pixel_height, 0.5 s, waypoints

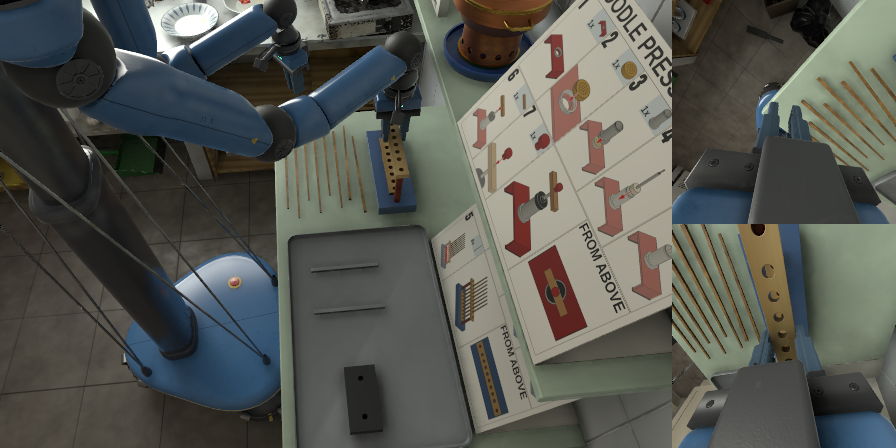R 116 838 811, 0 100 0, 100 0 9, 29. L -121 870 1019, 7 100 5, 59 0 -81, 16. Base. Camera 978, -2 83 56, 100 2 0

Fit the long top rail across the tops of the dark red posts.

R392136131500500500471 L295085108 B500500500
